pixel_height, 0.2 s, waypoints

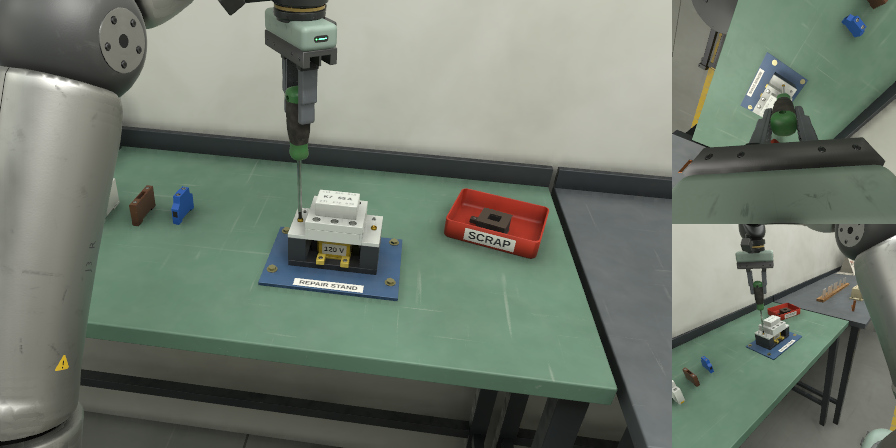R -38 298 749, 0 100 0, -50 0 87, 31. Camera 535, 2 54 84, 100 -4 0

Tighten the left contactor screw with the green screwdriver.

R299110234500560500491
